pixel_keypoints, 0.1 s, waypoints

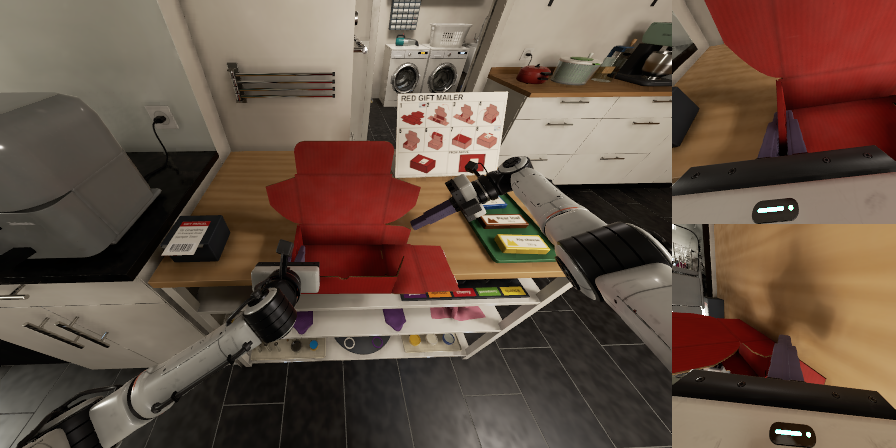R 231 1 647, -76 47 46, 65 53 54, 0. L -99 72 590, 0 -25 97, 100 0 0, 9. Base. Head 0 45. Camera 1363, 0 -71 -70

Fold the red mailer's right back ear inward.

R619468497576497501579501501 L453571501465539500458539500 B500500500 E499500
